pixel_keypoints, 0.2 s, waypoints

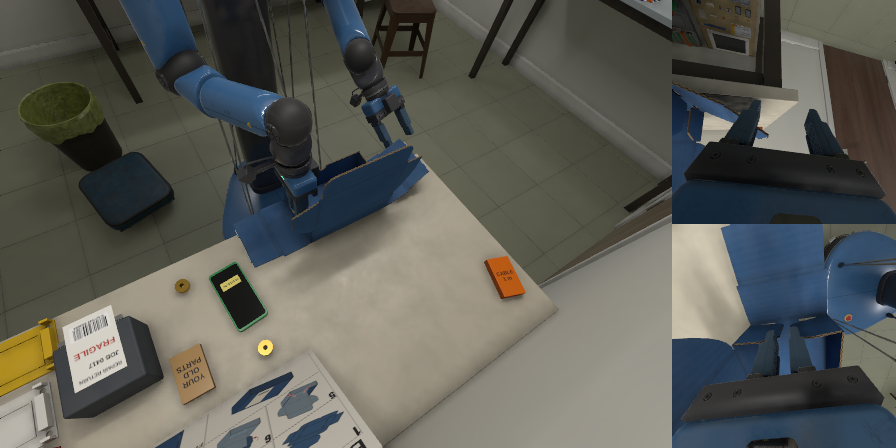R -82 -40 695, -3 55 84, -52 -73 46, 18. L 168 -231 852, 50 76 41, 75 -62 23, 63. Base. Camera 1453, 6 -50 -87

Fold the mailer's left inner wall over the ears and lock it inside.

R457424523466488519457467522 L537297454569352457543378451 B500500500
